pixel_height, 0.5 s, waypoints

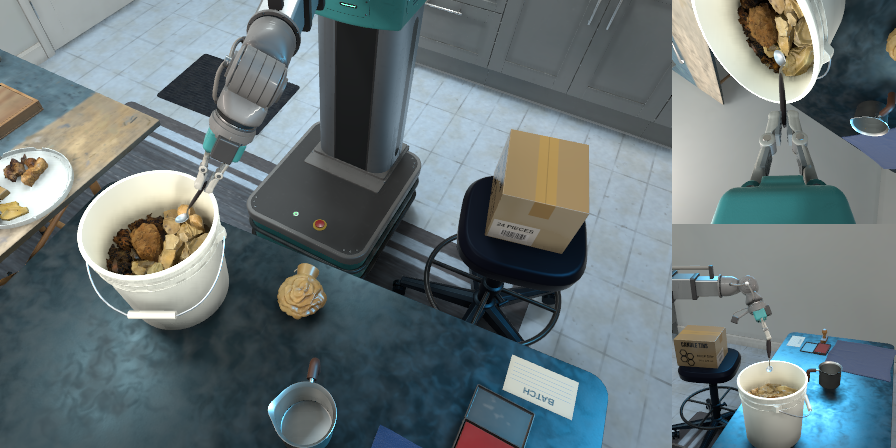R -203 590 521, -49 82 -29, 87 50 -6, 4. Camera 925, 1 80 60, 100 -1 0

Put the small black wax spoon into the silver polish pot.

R199167371500500497496
